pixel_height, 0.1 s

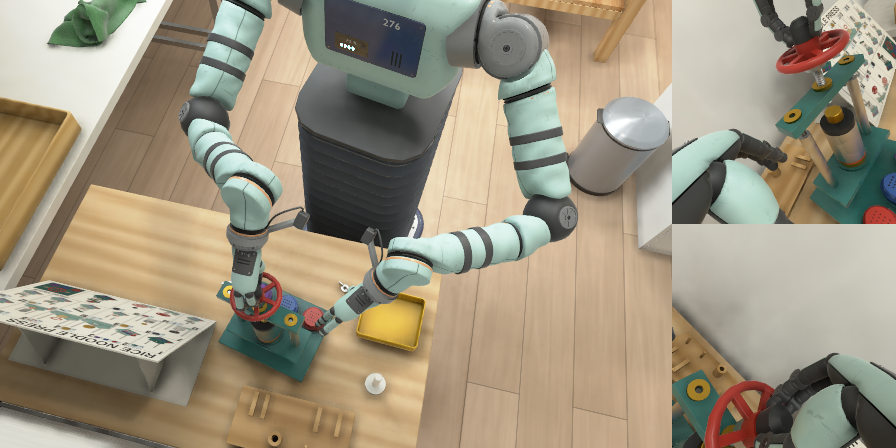R -130 841 293, 0 100 0, -25 0 -97, 20, tips 13 20 104, 21 52 105, 6 53 105. L 19 927 290, -19 97 18, 71 0 71, 81, tips 13 9 104, 20 -86 105, 5 -88 106. Base. Camera 1164, 1 89 45, 100 -1 0

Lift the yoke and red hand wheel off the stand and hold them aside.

R252288340500500500485t502521494i498489496m499490495 L338308237500500500492t500494502i500502500m500503501
